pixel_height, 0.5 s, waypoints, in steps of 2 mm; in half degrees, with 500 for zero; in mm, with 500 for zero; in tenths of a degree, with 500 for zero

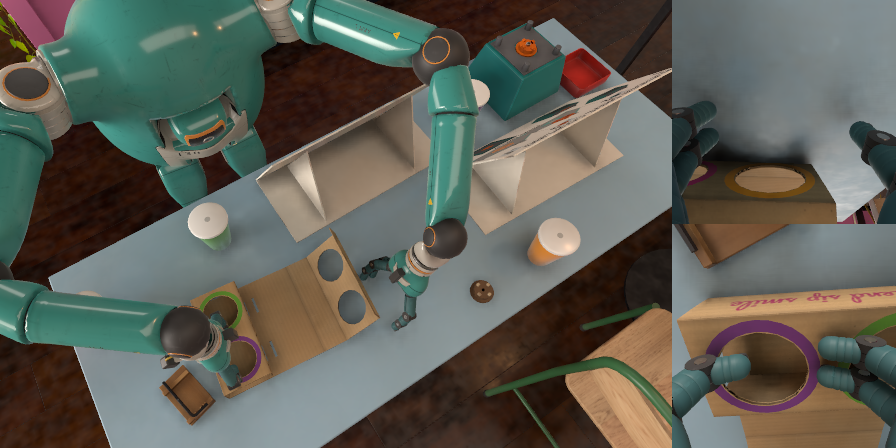R -212 895 149, 5 100 3, -43 -1 90, 45, tips 0 -32 130, 12 30 129, -12 30 130. L 89 921 265, -38 91 -19, 43 -1 -90, 102, tips 0 60 146, 12 -59 147, -12 -59 147. Base. Camera 1706, -1 90 43, 100 1 0

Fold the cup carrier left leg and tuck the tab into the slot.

R229354402499500499502t500500501i500502505m500501501 L361309391500500500501t500501500i500500500m500500500 B500500500
